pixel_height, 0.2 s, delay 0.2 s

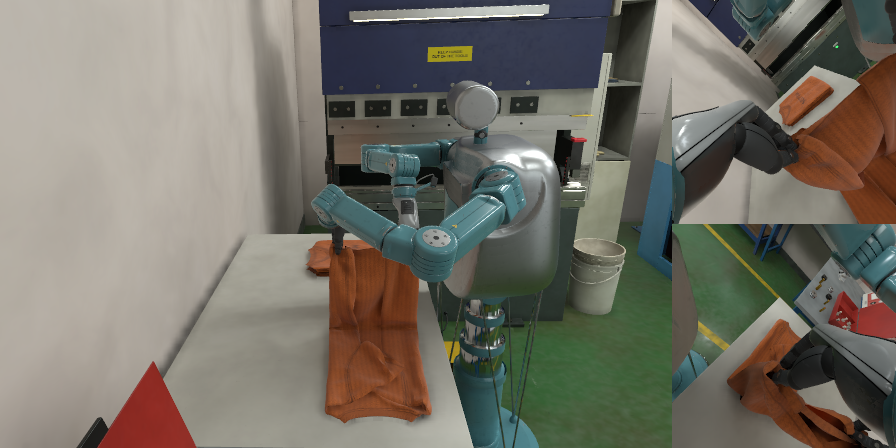R 185 527 1241, 1 97 23, -6 23 -97, 0, tips 14 42 125, 17 56 125, 4 54 125. L -11 525 1248, 0 98 17, 0 17 -98, 0, tips 16 -35 124, 22 -46 124, 7 -47 125. Base. Camera 811, -1 34 94, 100 3 0

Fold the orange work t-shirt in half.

R408246287500500499500t505531484i503480491m501490495 L337246288500500500500t503471488i496518490m499509494 B500500500
